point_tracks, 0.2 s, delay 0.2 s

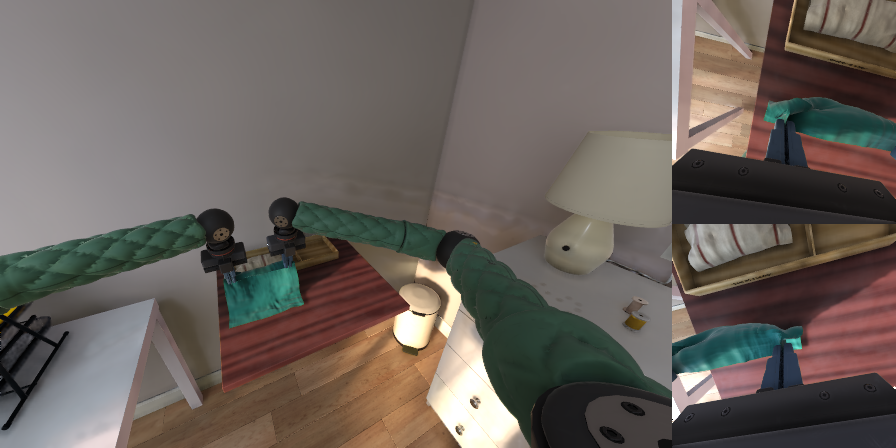R -163 133 781, -9 79 61, 90 -20 39, 2. L -323 169 713, -8 79 61, 90 -20 38, 2. Base. Camera 650, 0 -88 -48
0: (285.0, 235.6, 0.708)
1: (283.4, 263.3, 0.776)
2: (289.9, 261.5, 0.785)
10: (222.0, 249.8, 0.640)
11: (234.2, 276.7, 0.717)
12: (226.5, 278.8, 0.709)
base: (0.000, 0.000, 0.000)

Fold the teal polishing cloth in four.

0: (282.3, 239.7, 0.776)
1: (281.1, 265.8, 0.841)
2: (287.9, 263.9, 0.851)
10: (224.3, 253.4, 0.708)
11: (235.6, 278.4, 0.783)
12: (228.0, 280.5, 0.773)
